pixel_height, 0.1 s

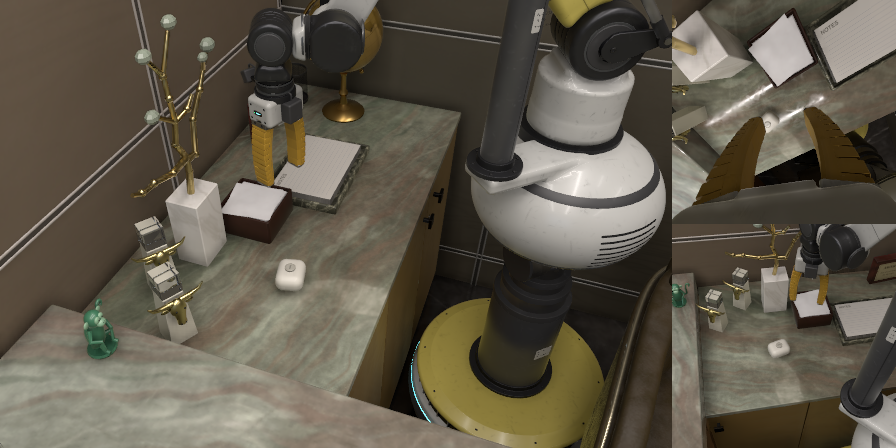R -102 669 912, 0 100 0, 64 0 77, 60. Camera 862, 0 66 75, 100 0 0

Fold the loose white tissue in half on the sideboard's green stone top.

R274174173500482500488
